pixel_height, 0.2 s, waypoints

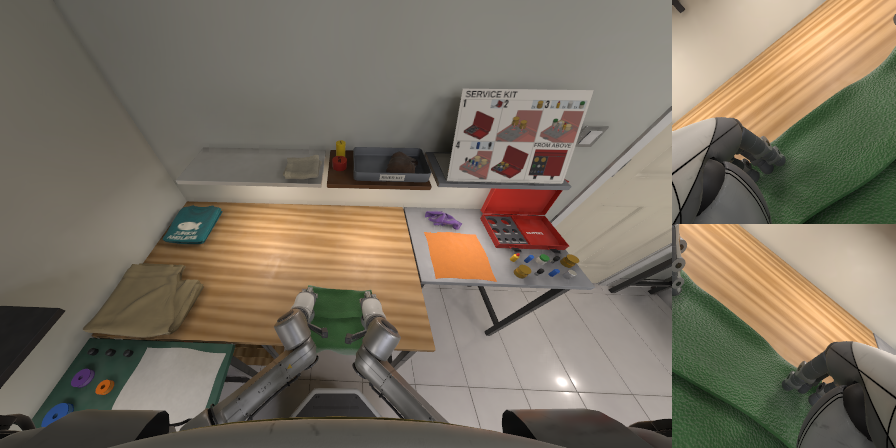R 105 830 290, 0 100 6, 1 -6 100, 104, tips 8 -18 130, 25 112 135, 6 121 134, -11 112 131. L -92 829 308, 0 100 5, -8 5 -100, 104, tips 9 11 132, 25 -112 135, 7 -114 135, -12 -112 131. Base. Head 0 48. Camera 847, 0 74 67, 100 0 0

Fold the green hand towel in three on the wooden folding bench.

R364315017499500500500t501509503i500500499m500492501r500500501 L310311018500500500500t501495501i500500500m500500500r500500500 B500500500
